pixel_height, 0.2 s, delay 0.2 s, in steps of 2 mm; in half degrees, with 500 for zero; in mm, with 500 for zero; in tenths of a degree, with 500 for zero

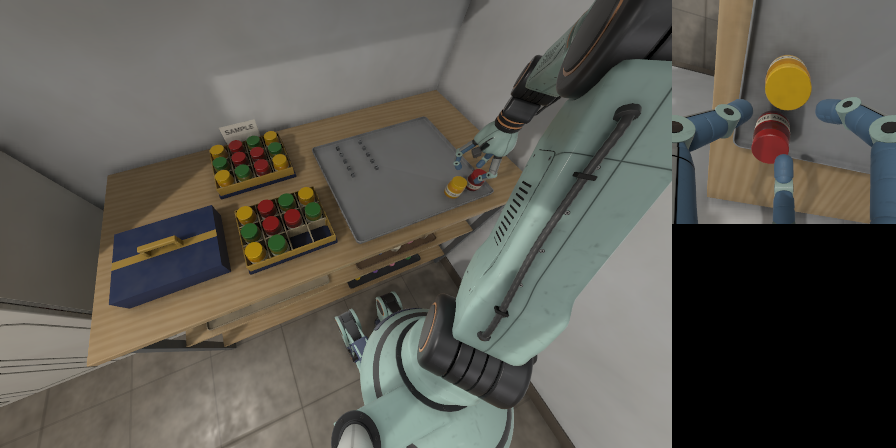R 407 506 463, -1 100 -1, -13 1 99, 58, tips 0 -37 147, 32 19 146, -32 18 147. Base. Camera 1433, 0 88 48, 100 0 0

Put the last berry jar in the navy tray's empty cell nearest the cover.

R484167457500500499501t500499500i501500500m500500500
